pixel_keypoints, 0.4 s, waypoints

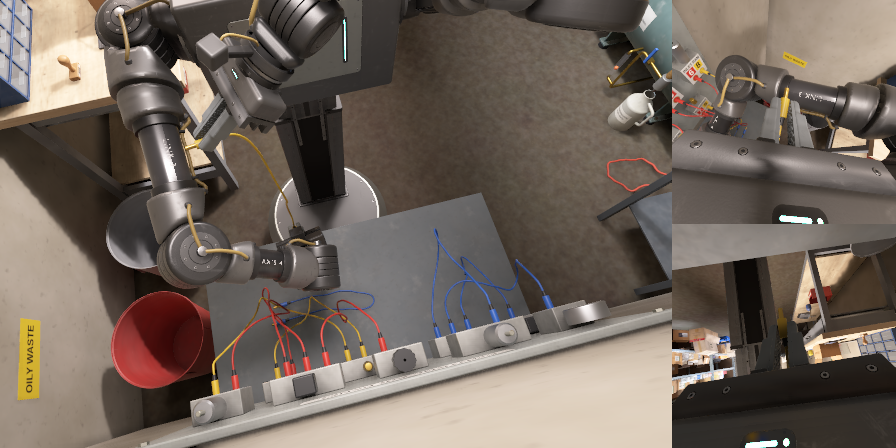R -105 13 1005, -26 -42 87, -92 38 -10, 11. L -178 -120 537, -67 56 48, -47 -83 31, 10. Base. Camera 1078, -4 -33 -94

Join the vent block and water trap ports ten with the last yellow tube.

R466544494463507493455511495 L436276495382365493388382498 B500500500
